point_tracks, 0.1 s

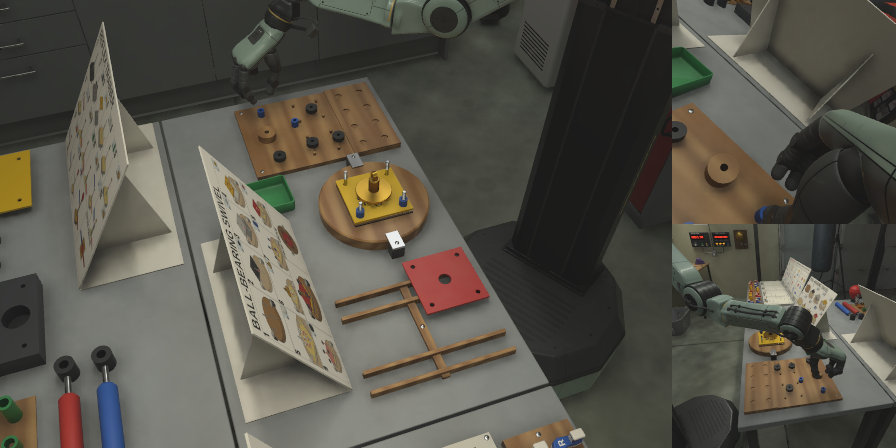R -181 -315 1601, 2 67 75, -89 36 -29, 28, tips 20 33 148, 31 80 150, 8 79 150, -14 48 80. Base. Camera 1071, -2 -66 -75
0: (253.5, 47.7, 1.511)
1: (268.4, 88.0, 1.608)
2: (250.0, 94.0, 1.594)
3: (0.020, 0.033, 0.148)
4: (0.031, 0.080, 0.150)
5: (0.008, 0.079, 0.150)
6: (-0.014, 0.048, 0.080)
base: (0.000, 0.000, 0.000)

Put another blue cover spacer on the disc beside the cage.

0: (251.7, 53.7, 1.535)
1: (266.1, 92.9, 1.632)
2: (247.9, 98.9, 1.618)
3: (0.020, 0.032, 0.148)
